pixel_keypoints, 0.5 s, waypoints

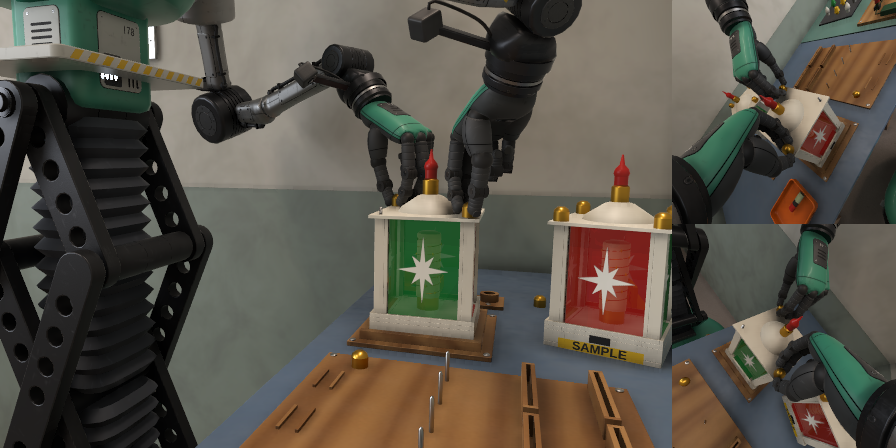R 153 -24 614, -4 100 8, -9 -9 99, 15, tips 15 33 125, 24 64 125, 7 61 126, -10 40 64, -21 39 58. L 85 -39 747, 4 99 12, -68 -6 73, 13, tips 15 -33 125, 24 -61 125, 6 -61 125, -10 -40 65, -21 -39 59. Base. Camera 1028, 0 -99 -13

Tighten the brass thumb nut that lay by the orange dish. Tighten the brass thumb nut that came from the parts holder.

R636309491638470512628468487t501514495i499494498m499494497r500500499l501500498 L562324498554456491566457509t502485495i499507498m500506497r500500498l501500498 B500500500
